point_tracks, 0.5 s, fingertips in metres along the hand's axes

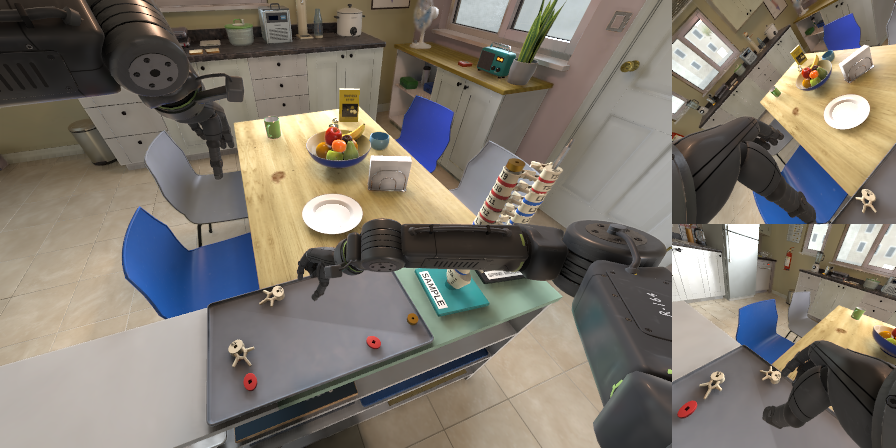R -57 125 543, -37 82 43, -57 -57 59, 29, tips 12 11 105, 13 68 106, 6 37 62, -8 34 56, -18 33 50. L -189 -113 445, 0 72 69, 14 69 -71, 81, tips 13 10 103, 18 -89 104, 3 -90 105, -11 -90 102, -24 -88 86. Base. Head -8 44. Camera 664, 0 -72 -70
0: (328.3, 237.1, 0.492)
1: (313.2, 292.7, 0.529)
2: (301.0, 275.9, 0.558)
3 thumb: (0.012, 0.011, 0.105)
4 index: (0.013, 0.068, 0.106)
5 middle: (0.006, 0.037, 0.062)
6 ring: (-0.008, 0.034, 0.056)
7 little: (-0.018, 0.033, 0.050)
10: (196.3, 76.6, 0.361)
11: (216.9, 172.3, 0.409)
12: (226.8, 141.5, 0.481)
13 thumb: (0.013, 0.010, 0.103)
14 index: (0.018, -0.089, 0.104)
15 middle: (0.003, -0.090, 0.105)
16 ring: (-0.011, -0.090, 0.102)
17 little: (-0.024, -0.088, 0.086)
base: (0.000, 0.000, 0.000)
head: (-0.139, 0.767)

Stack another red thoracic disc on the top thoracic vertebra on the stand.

0: (276.6, 301.8, 0.511)
1: (272.2, 353.6, 0.546)
2: (257.4, 337.9, 0.569)
6 ring: (-0.009, 0.034, 0.055)
10: (195.8, 76.7, 0.361)
11: (216.5, 172.4, 0.409)
12: (226.5, 141.6, 0.481)
head: (-0.141, 0.767)
